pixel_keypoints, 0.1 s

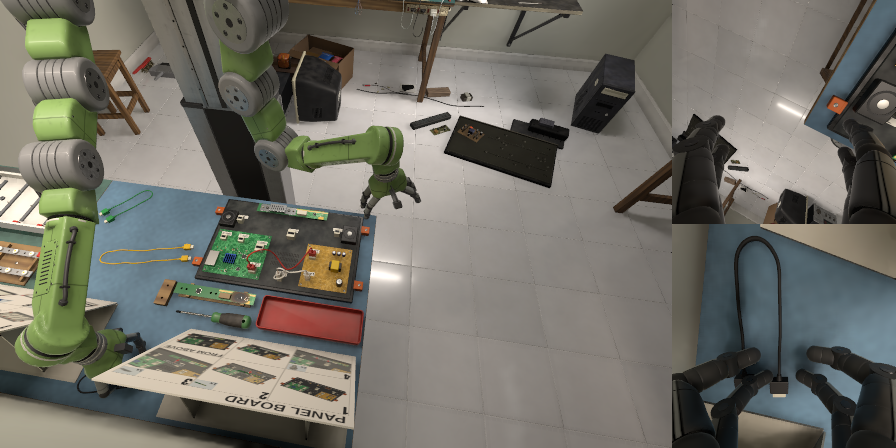R -480 328 748, -1 55 84, -18 -82 54, 44, tips 18 -30 130, 18 30 131, -18 21 147, -18 -21 146. L 152 -61 895, 22 42 88, -95 30 9, 126, tips 18 74 147, 18 -74 147, -18 -74 147, -18 74 147. Base. Camera 825, 1 -55 -83

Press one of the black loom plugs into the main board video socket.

R266690500295726503299687497t500500500i500499499m500500500r500500500 L549432500528478500578454500 B500500500
